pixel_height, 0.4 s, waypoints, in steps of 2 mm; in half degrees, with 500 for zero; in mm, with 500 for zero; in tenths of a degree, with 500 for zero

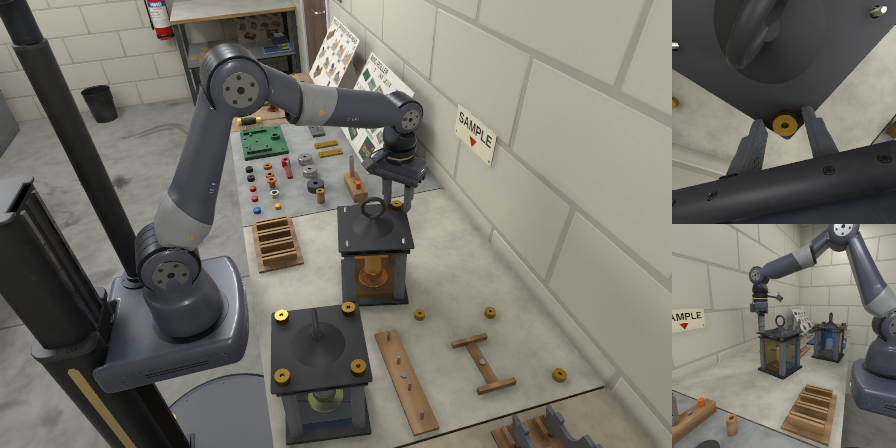R 111 602 812, 0 100 0, -82 0 58, 41. Base. Camera 1652, -3 63 78, 100 5 0

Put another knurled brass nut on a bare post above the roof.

R399193538500492500500 B500500500
